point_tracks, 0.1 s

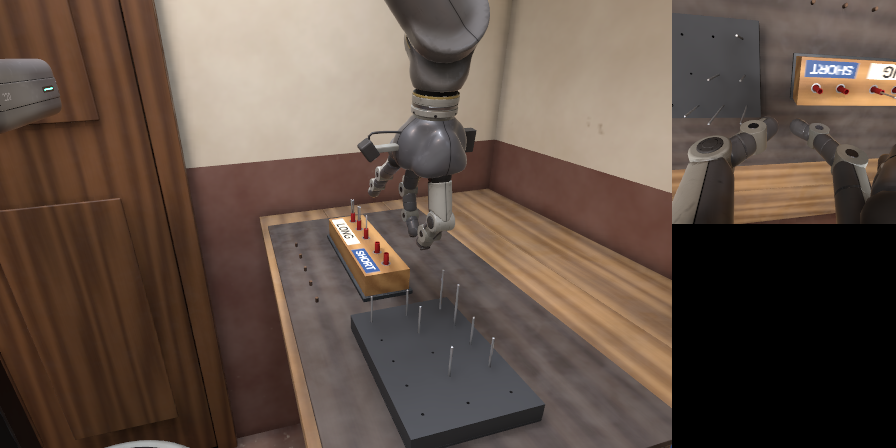R 128 8 603, 0 86 50, -25 -49 84, 13, tips 0 -19 175, 30 124 157, 0 17 178, -30 124 157. Camera 397, -3 -92 -40
0: (427.5, 153.7, 0.543)
1: (423.1, 233.8, 0.590)
2: (413.9, 223.1, 0.617)
3: (0.000, -0.019, 0.175)
4: (0.030, 0.124, 0.157)
5: (0.000, 0.017, 0.178)
6: (-0.030, 0.124, 0.157)

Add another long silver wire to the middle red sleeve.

0: (449.9, 165.7, 0.502)
1: (443.5, 250.9, 0.548)
2: (432.5, 238.6, 0.576)
